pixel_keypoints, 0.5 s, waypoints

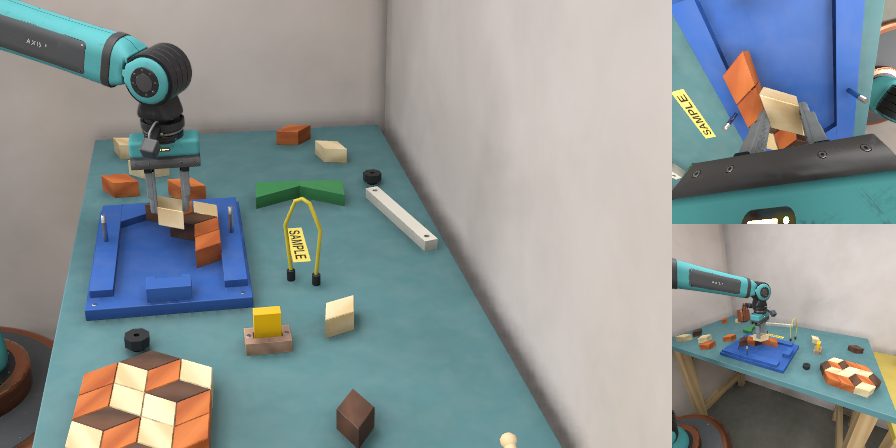R -277 -34 1554, 0 90 44, -99 7 -14, 41. Base. Camera 757, 0 -90 -44

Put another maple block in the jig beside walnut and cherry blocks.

R330409514351505513322508514 B500500500
